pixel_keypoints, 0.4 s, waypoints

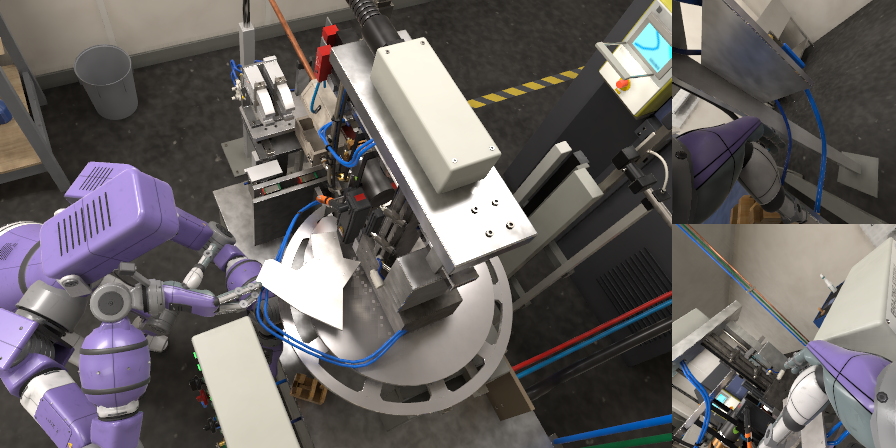R -195 85 1034, 61 -56 56, 76 63 -19, 96, tips 15 -12 123, 21 106 124, 4 106 125, -13 107 122. L -179 411 1478, 13 54 83, 25 -83 50, 84, tips 15 3 124, 21 -96 126, 4 -96 125, -12 -97 122. Camera 1573, 13 -45 -88

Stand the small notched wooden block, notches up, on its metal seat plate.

R350626500 L456721519470712519459771517t500500500i500500499m500499500r500501500
